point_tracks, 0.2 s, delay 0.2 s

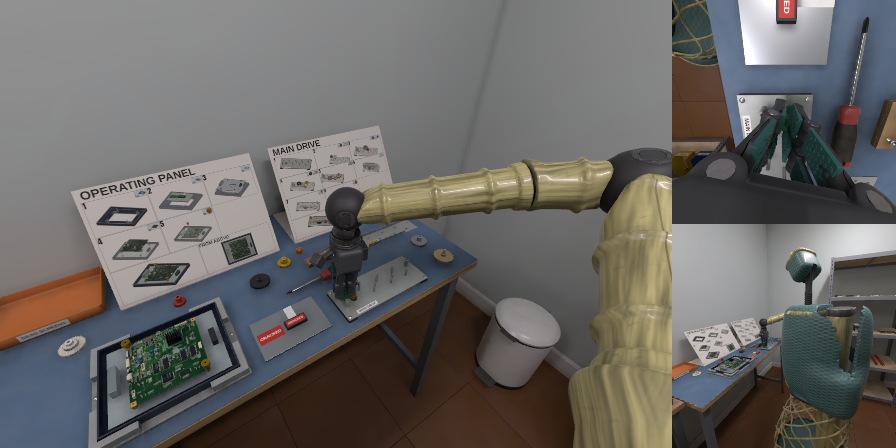R 20 157 740, -1 81 58, -27 -56 78, 7. Base. Head -20 35. Camera 606, 0 -81 -58
0: (344.3, 249.7, 0.670)
1: (344.8, 291.1, 0.730)
2: (341.5, 282.9, 0.751)
base: (0.000, 0.000, 0.000)
head: (-0.341, 0.619)

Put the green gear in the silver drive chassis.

0: (344.3, 252.2, 0.675)
1: (344.4, 291.9, 0.737)
2: (342.1, 286.0, 0.753)
